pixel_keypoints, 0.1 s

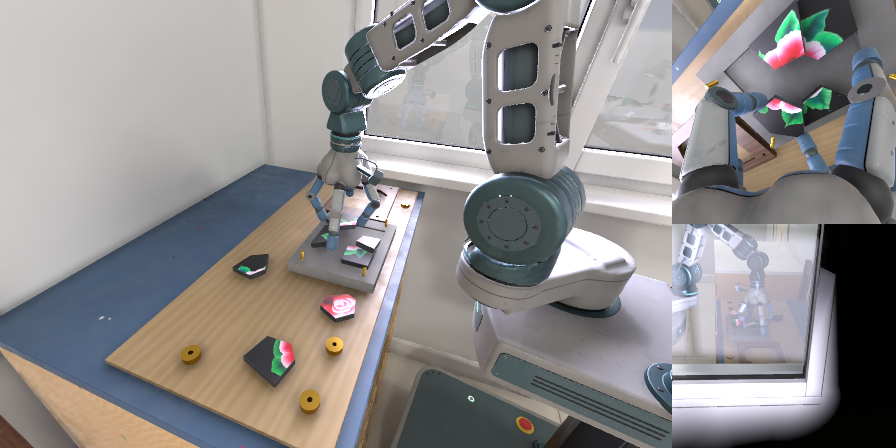R 14 -16 679, -3 83 56, -98 -13 15, 66, tips 0 -43 157, 110 0 149, 0 42 157, -109 0 149. Base. Camera 393, 4 -86 -51

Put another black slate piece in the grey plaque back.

R507414500520492502489486498t500503499i500500500m500496499r500500500
